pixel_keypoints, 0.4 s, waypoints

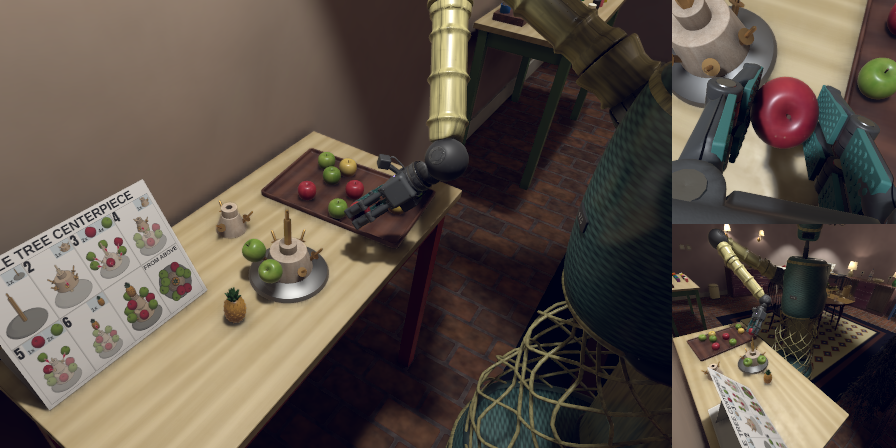R 56 -26 1176, -72 45 53, 39 -36 85, 44. Camera 866, 3 -76 -65

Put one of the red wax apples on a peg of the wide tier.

R556486472502515465511507462
